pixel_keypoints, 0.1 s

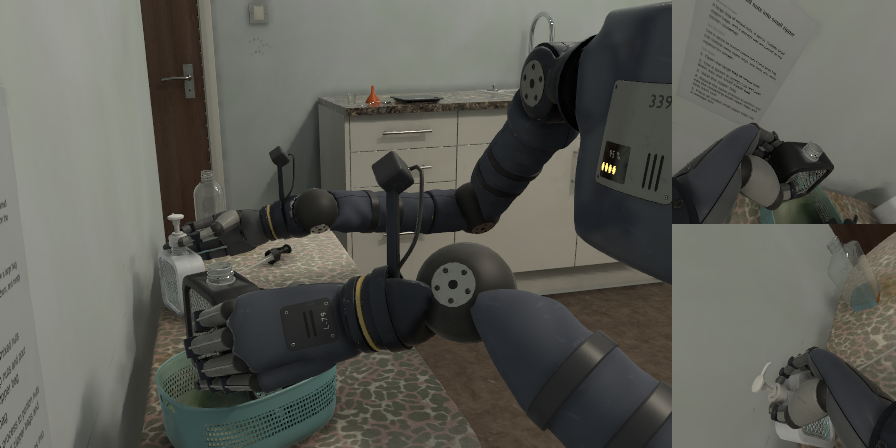R -248 27 998, -80 33 -51, -54 -1 84, 49, tips 16 24 125, 23 61 124, 4 114 124, -13 112 120, -28 103 103. L -93 92 563, -49 23 84, 85 -11 52, 34, tips 15 -21 124, 21 -71 126, 4 -70 125, -13 -70 122, -28 -88 110. Camera 1126, -3 -96 -27

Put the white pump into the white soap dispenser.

R410491501352528508341526495t502515497i498488495m500500500r500500500l500500500 L454627500418644493378657507t502465488i499519495m500510497r500506499l500499500
